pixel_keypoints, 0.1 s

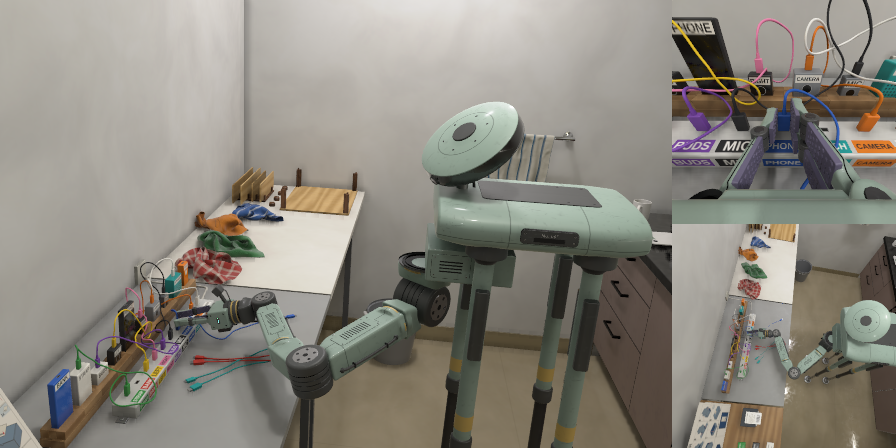R -429 268 1857, -97 17 18, 13 -30 94, 16. Base. Camera 1734, 4 -95 -31

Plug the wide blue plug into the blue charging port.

R386638502345651507348647499
